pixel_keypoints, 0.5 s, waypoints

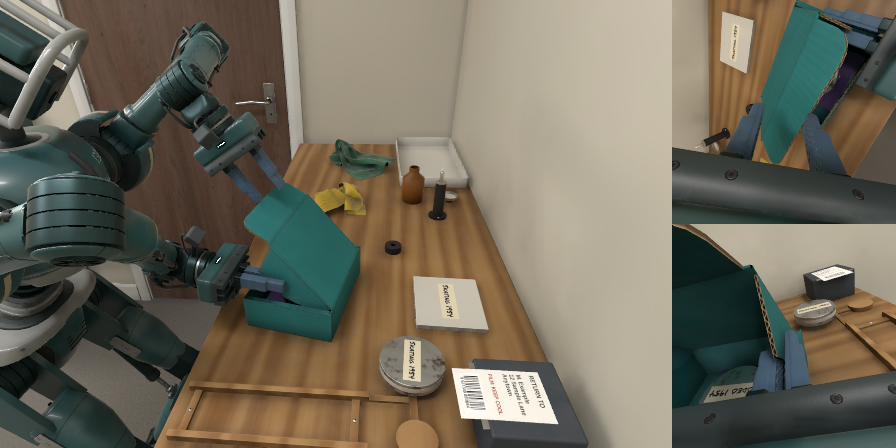R -95 99 694, 98 16 -13, -20 52 -83, 5. L -120 -61 719, 57 73 38, -82 45 36, 41. Base. Camera 539, -2 -86 -50

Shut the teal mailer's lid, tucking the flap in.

R371565503441573513436590507 L388413538423501532446478535 B500500500
